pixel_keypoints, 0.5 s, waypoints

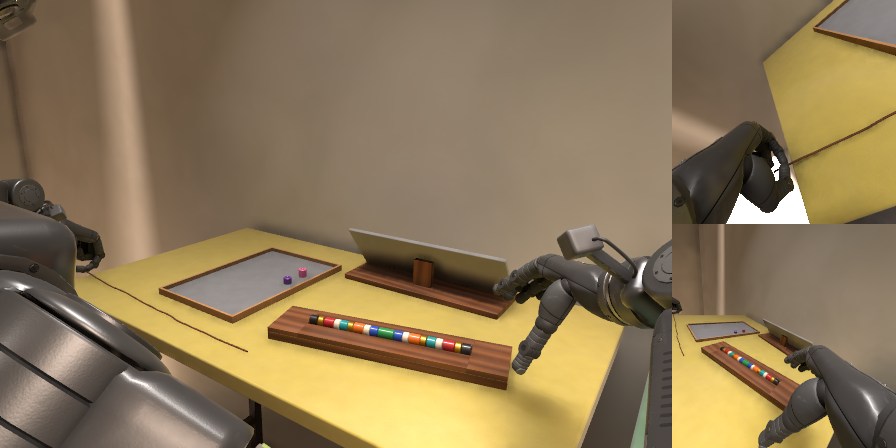R 211 118 589, -45 69 56, 12 -58 80, 96, tips 15 -12 123, 21 106 124, 4 106 125, -13 107 122, -28 104 102. L -563 110 1111, 0 96 27, -53 23 -81, 0, tips 18 -38 107, 19 -51 108, 6 -44 67, -10 -42 59, -21 -41 53. Base. Camera 407, 0 -96 -27

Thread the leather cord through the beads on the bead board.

R748549500683705500667596500 L243492499245571496257566502t500507500i499488500m500500506r500502505l500502506 B500500500
